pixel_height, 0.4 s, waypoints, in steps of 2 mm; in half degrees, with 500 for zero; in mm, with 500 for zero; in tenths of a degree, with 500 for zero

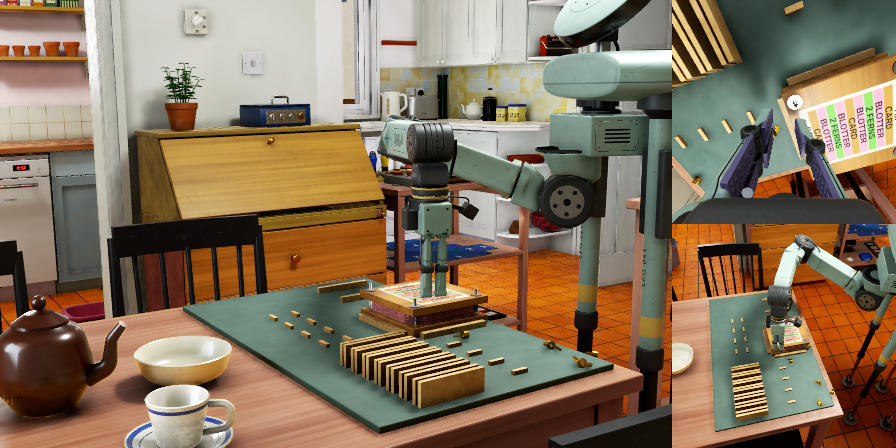R 158 339 1384, 0 100 2, -20 -2 98, 27. Base. Camera 1199, 0 16 99, 100 2 0

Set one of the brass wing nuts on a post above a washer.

R467285431507597501497 B500500500
